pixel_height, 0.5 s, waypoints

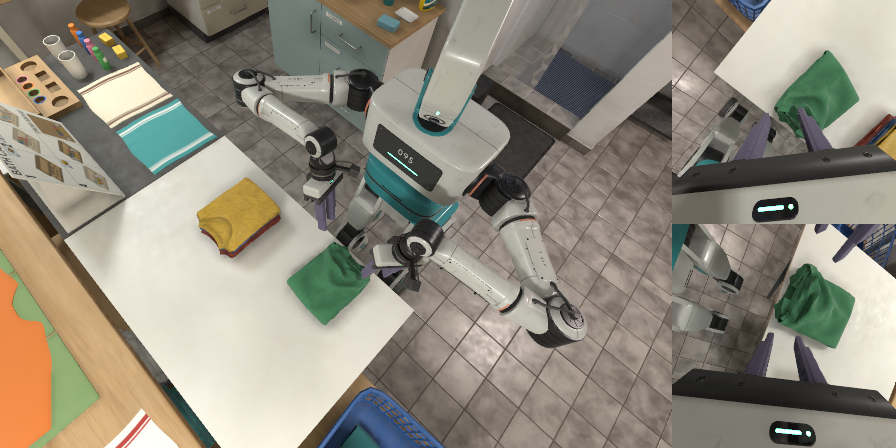R 30 866 432, 9 94 -34, -50 -25 -83, 38. L 166 865 278, -23 97 1, -96 -22 -14, 52. Base. Camera 980, 6 90 44, 100 -7 0

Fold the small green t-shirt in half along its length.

R325219117501497500500 L375272117500503500505 B500500500
